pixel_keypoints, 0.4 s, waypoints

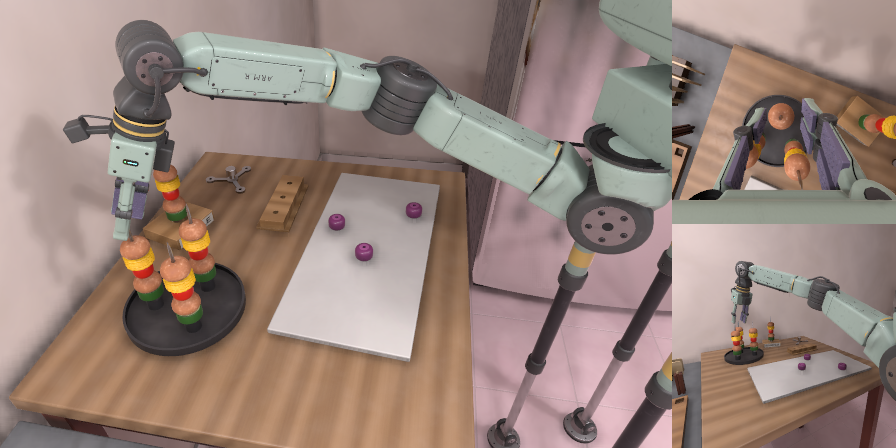R -310 -10 702, -35 77 53, -17 -61 78, 44. Base. Camera 613, -2 -78 -62

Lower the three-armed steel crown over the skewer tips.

R319326554302440565315411553
